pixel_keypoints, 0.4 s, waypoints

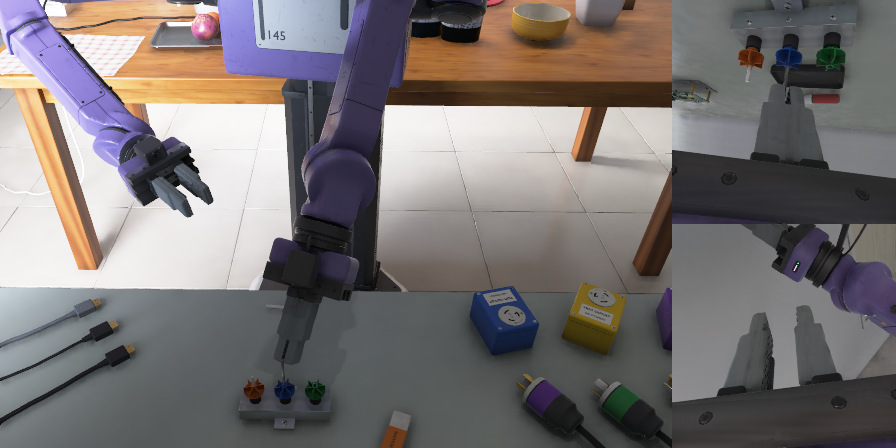R -189 -34 793, 66 45 -61, 74 -54 40, 22. L -54 146 684, -27 96 -6, 92 24 -30, 2. Camera 1426, 0 -79 -62

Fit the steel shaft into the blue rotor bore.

R316409500344473500371449500 L481565524463716524443707526
